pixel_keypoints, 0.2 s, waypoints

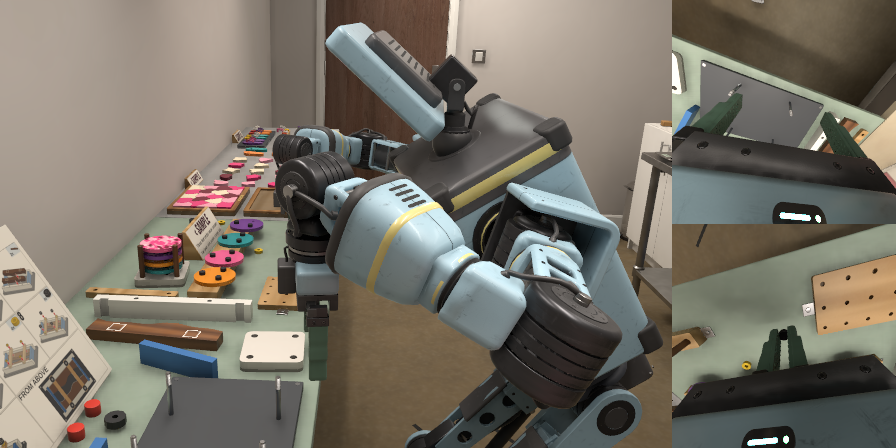R -100 31 1522, -1 95 31, -5 31 -95, 12. L -27 152 810, -2 95 31, 10 31 -94, 110. Base. Camera 604, 2 -95 -32

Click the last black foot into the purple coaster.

R448437531449506527449509535 L478546500 B500500500
